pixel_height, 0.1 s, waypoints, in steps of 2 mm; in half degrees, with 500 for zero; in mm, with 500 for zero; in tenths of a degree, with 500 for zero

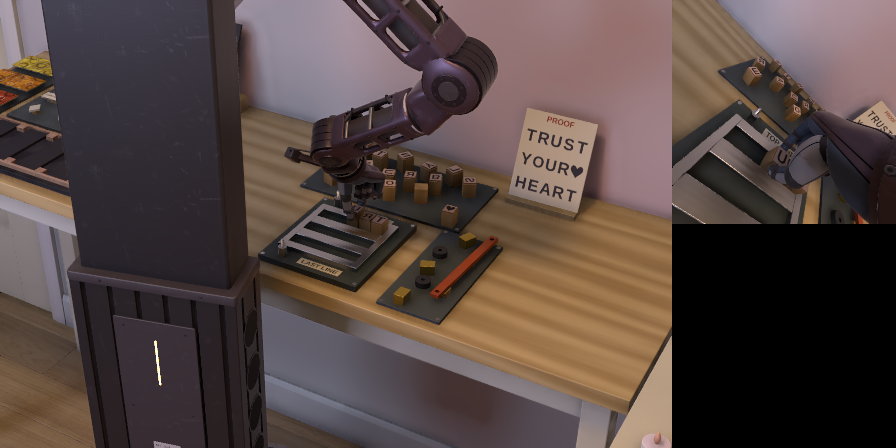R 28 990 1616, 0 100 -1, 51 0 86, 10, tips 13 23 104, 13 54 105, 6 37 53, -9 35 47, -18 35 43. Base. Camera 1858, 0 53 85, 100 1 0

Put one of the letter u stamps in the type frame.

R356212431501499501490t502515495i503486495m500500500r501499501l500500500 B501500500
